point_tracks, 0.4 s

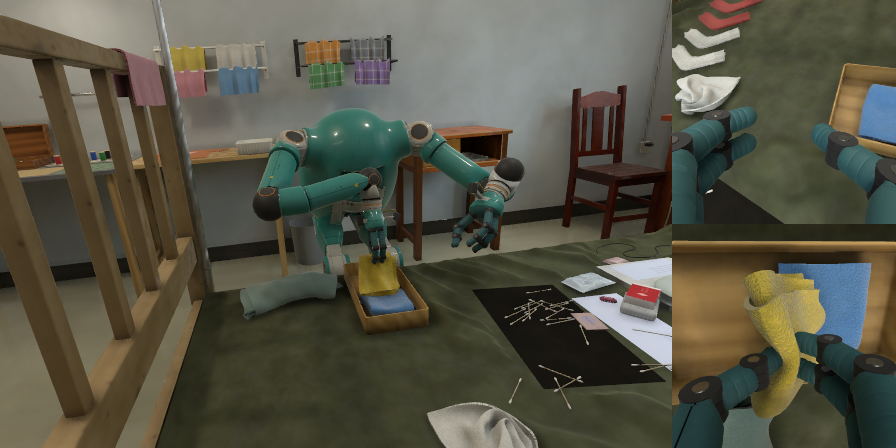R 123 101 1141, 10 99 12, 16 11 -98, 4, tips 0 -8 145, 12 14 147, -12 13 147. L 316 46 924, -57 78 -25, -42 -2 91, 42, tips 0 30 145, 12 -29 147, -12 -29 147. Base. Camera 597, -6 -94 -32
0: (372.0, 217.2, 1.126)
1: (374.6, 255.7, 1.153)
2: (376.7, 257.3, 1.129)
3: (0.000, -0.008, 0.145)
4: (0.012, 0.014, 0.147)
5: (-0.012, 0.013, 0.147)
10: (487.4, 204.1, 0.954)
11: (455.3, 241.1, 0.952)
12: (473.8, 242.7, 0.896)
13: (0.000, 0.030, 0.145)
14: (0.012, -0.029, 0.147)
15: (-0.012, -0.029, 0.147)
base: (0.000, 0.000, 0.000)

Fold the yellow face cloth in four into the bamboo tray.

0: (369.0, 221.0, 1.168)
1: (372.3, 258.7, 1.187)
2: (374.0, 259.6, 1.167)
3: (0.000, 0.002, 0.140)
4: (0.012, 0.005, 0.144)
5: (-0.012, 0.004, 0.144)
10: (487.4, 204.1, 0.954)
11: (455.2, 241.1, 0.953)
12: (473.9, 242.7, 0.896)
15: (-0.012, -0.030, 0.146)
